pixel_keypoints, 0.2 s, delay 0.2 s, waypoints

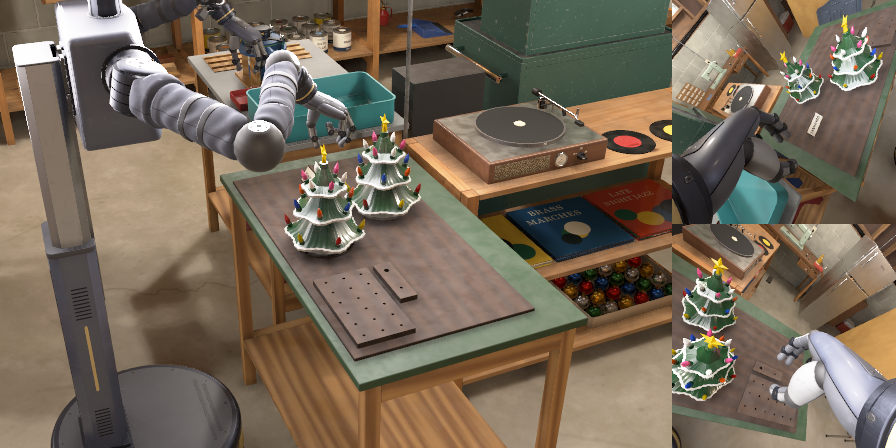R -16 -188 2006, 0 86 51, 96 -14 23, 40, tips 15 20 124, 24 74 126, 7 74 125, -10 40 66, -22 39 60. L -244 -434 2435, 1 86 52, -97 -12 22, 34, tips 15 -22 124, 24 -71 125, 6 -71 125, -10 -40 66, -21 -39 59. Base. Camera 2037, -1 -86 -52

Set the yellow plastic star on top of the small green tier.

done
